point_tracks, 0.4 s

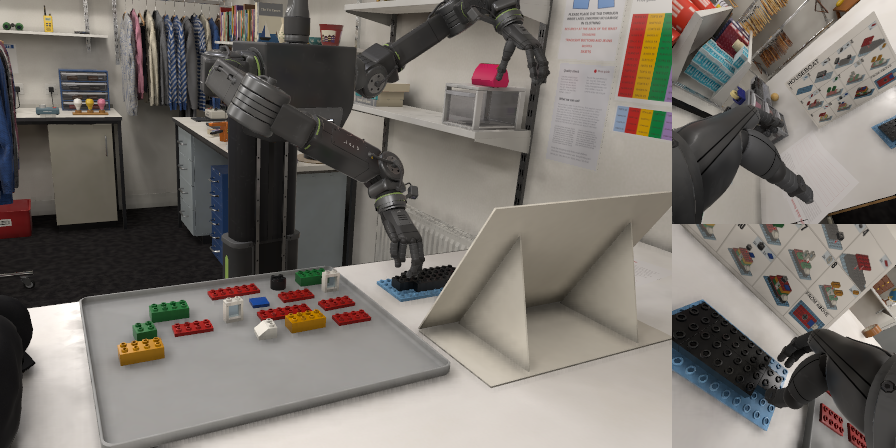R 140 87 1170, -5 96 29, 44 28 -85, 39, tips 13 14 104, 20 65 105, 5 65 105, -9 34 55, -18 33 50. L 403 -324 1283, -5 96 29, -59 -26 76, 81, tips 13 10 103, 18 -89 104, 3 -89 105, -11 -90 102, -24 -88 86. Base. Camera 471, 5 -95 -29
0: (409.7, 209.0, 1.135)
1: (396.5, 261.1, 1.195)
2: (412.4, 271.3, 1.145)
3: (0.013, 0.014, 0.104)
4: (0.020, 0.065, 0.105)
5: (0.005, 0.065, 0.105)
6: (-0.009, 0.034, 0.055)
7: (-0.018, 0.033, 0.050)
10: (524.4, 19.8, 1.248)
11: (498.2, 75.4, 1.321)
12: (536.0, 78.7, 1.245)
13: (0.013, 0.010, 0.103)
14: (0.018, -0.089, 0.104)
15: (0.003, -0.089, 0.105)
16: (-0.011, -0.090, 0.102)
17: (-0.024, -0.088, 0.086)
base: (0.000, 0.000, 0.000)

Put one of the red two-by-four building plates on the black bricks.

0: (409.6, 209.0, 1.135)
1: (394.1, 259.6, 1.203)
2: (414.9, 273.0, 1.137)
3: (0.013, -0.010, 0.104)
4: (0.014, 0.089, 0.104)
5: (0.005, 0.036, 0.067)
7: (-0.018, 0.033, 0.049)
10: (524.4, 19.8, 1.248)
11: (498.2, 75.4, 1.321)
12: (535.9, 78.7, 1.245)
